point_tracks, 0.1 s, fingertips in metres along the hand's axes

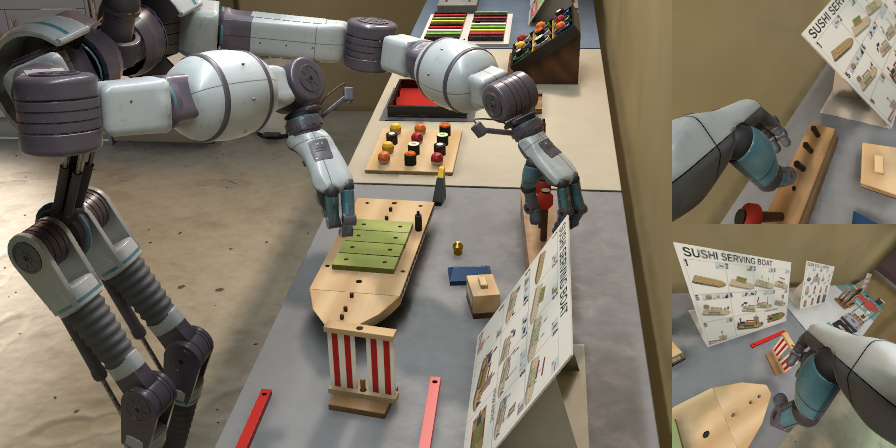R 0 0 1667, 7 84 54, 32 50 -81, 34, tips 23 21 138, 23 95 140, 8 54 93. L 414 -7 1848, 5 90 44, -70 -29 65, 37, tips 21 -29 153, 33 -86 155, 9 -86 155. Base. Camera 1000, -6 -89 -45
0: (330.0, 163.6, 1.601)
1: (330.3, 215.5, 1.688)
2: (340.2, 230.8, 1.645)
3 thumb: (0.023, 0.021, 0.138)
4 index: (0.023, 0.095, 0.140)
5 middle: (0.008, 0.054, 0.093)
10: (550.7, 162.3, 1.795)
11: (535.2, 215.1, 1.867)
12: (559.8, 223.3, 1.830)
13 thumb: (0.021, -0.029, 0.153)
14 index: (0.033, -0.086, 0.155)
15 middle: (0.009, -0.086, 0.155)
base: (0.000, 0.000, 0.000)

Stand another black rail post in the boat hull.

0: (329.9, 163.0, 1.602)
1: (330.2, 214.8, 1.689)
2: (340.2, 230.2, 1.645)
3 thumb: (0.023, 0.020, 0.138)
4 index: (0.024, 0.095, 0.140)
10: (550.3, 166.3, 1.799)
11: (535.9, 218.9, 1.871)
12: (560.7, 226.8, 1.834)
13 thumb: (0.022, -0.029, 0.153)
